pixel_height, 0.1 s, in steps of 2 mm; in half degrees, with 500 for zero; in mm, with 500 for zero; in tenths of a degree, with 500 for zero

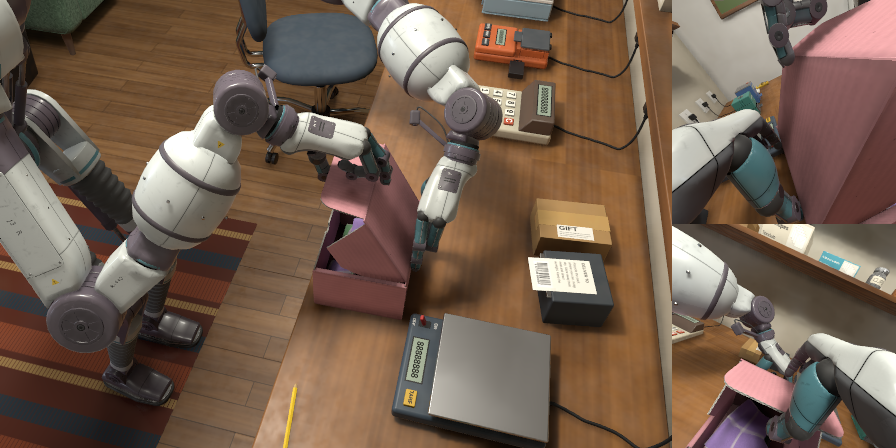R 39 743 762, 31 95 10, 93 -28 -23, 50, tips 21 10 153, 21 106 154, 9 54 93. L 162 890 744, -16 98 -7, 23 11 97, 63, tips 21 -1 153, 21 -115 155, 9 -54 91. Base. Camera 1743, 0 75 66, 100 0 0

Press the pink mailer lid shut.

R356176501500500500499t500501500i500499500m500500500 L420240426500500500501t500500500i501500500m500500500 B500500500
